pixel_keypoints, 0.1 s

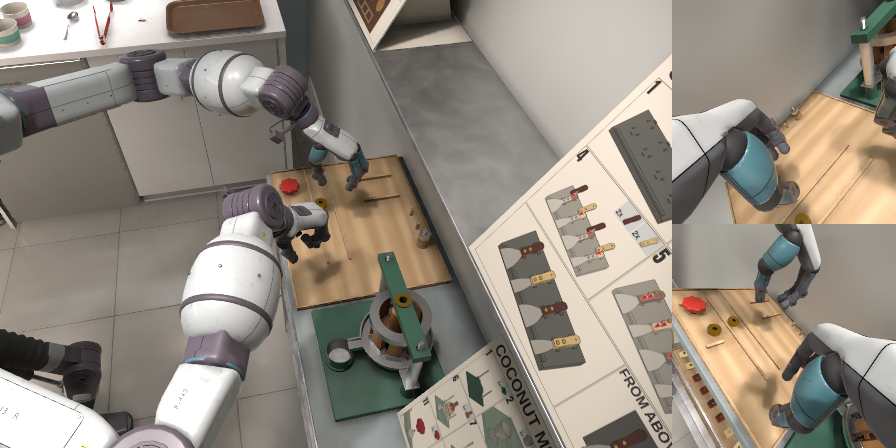R -67 54 1138, -1 65 76, 78 -48 41, 24, tips 21 27 153, 22 89 155, 9 54 93. L 1 -103 1235, -1 65 76, -99 -10 7, 45, tips 22 -25 153, 30 -90 155, 6 -90 155. Base. Camera 1027, 2 -65 -76

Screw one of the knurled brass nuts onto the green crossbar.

R463457553456519548474503550t500500501i500501500m500500500 L489358548475413545503419543t500501500i500500500 B500500500
